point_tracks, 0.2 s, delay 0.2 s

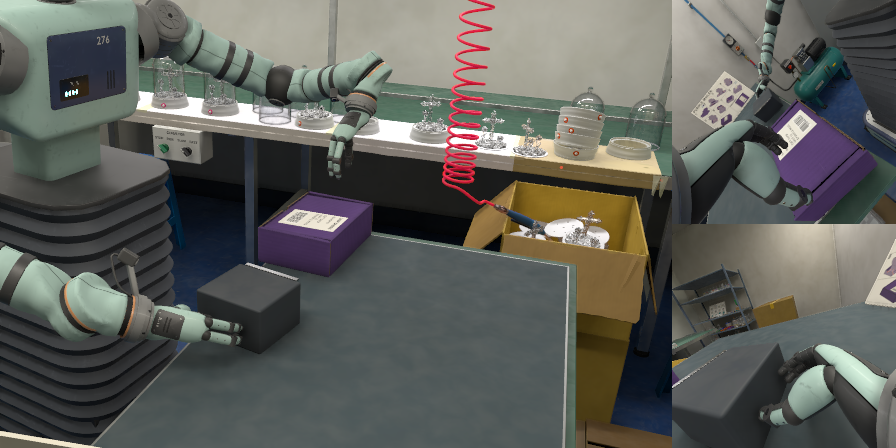R -170 149 1036, 45 16 88, 84 24 -48, 44, tips 13 11 105, 18 67 105, 3 67 105. L 11 -112 1409, -4 92 38, 40 -33 86, 58, tips 13 -4 105, 18 -74 105, 3 -74 105. Base. Camera 1416, 4 -92 -39
0: (165.7, 320.8, 0.931)
1: (203.4, 317.6, 1.051)
2: (236.4, 330.9, 1.021)
3: (0.013, 0.011, 0.105)
4: (0.018, 0.067, 0.105)
5: (0.003, 0.067, 0.105)
10: (343.5, 108.2, 1.363)
11: (348.0, 162.2, 1.442)
12: (332.8, 172.3, 1.376)
13: (0.013, -0.004, 0.105)
14: (0.018, -0.074, 0.105)
15: (0.003, -0.074, 0.105)
base: (0.000, 0.000, 0.000)

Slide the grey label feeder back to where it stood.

0: (176.1, 314.2, 0.949)
1: (211.9, 311.0, 1.069)
2: (244.9, 324.1, 1.039)
3: (0.022, 0.011, 0.104)
4: (0.019, 0.069, 0.105)
10: (344.0, 108.2, 1.366)
11: (348.4, 162.2, 1.444)
12: (333.2, 172.2, 1.377)
15: (0.003, -0.075, 0.105)
